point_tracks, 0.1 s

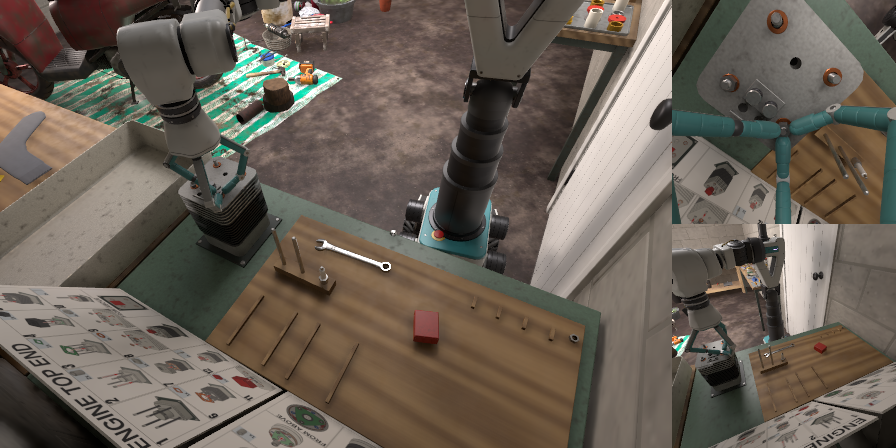R -217 -40 710, 7 62 78, 95 19 -23, 9, tips 0 -11 163, 11 7 167, -9 4 166. Base. Camera 662, -7 -62 -78
0: (200.7, 154.6, 0.617)
1: (215.9, 201.1, 0.714)
2: (229.2, 203.8, 0.707)
3: (0.000, -0.011, 0.163)
4: (0.011, 0.007, 0.167)
5: (-0.009, 0.004, 0.166)
base: (0.000, 0.000, 0.000)

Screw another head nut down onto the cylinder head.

0: (200.9, 154.6, 0.617)
1: (214.9, 203.9, 0.710)
2: (230.7, 201.0, 0.712)
3: (0.000, -0.012, 0.163)
4: (0.011, 0.007, 0.166)
5: (-0.008, 0.004, 0.166)
